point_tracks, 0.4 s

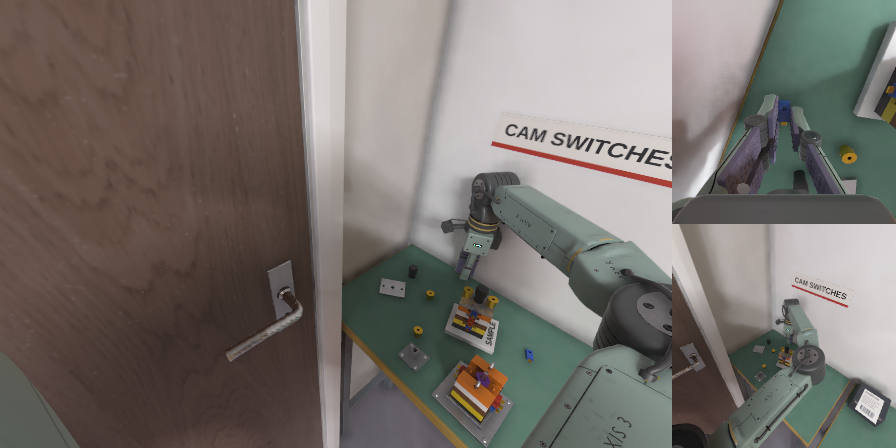R 341 125 721, 2 82 58, -42 53 -74, 12. Base. Camera 548, 0 -84 -55
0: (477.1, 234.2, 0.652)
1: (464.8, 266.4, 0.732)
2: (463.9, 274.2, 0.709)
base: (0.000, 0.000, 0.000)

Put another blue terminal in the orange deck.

0: (489.3, 211.3, 0.571)
1: (474.5, 251.4, 0.649)
2: (473.0, 258.5, 0.628)
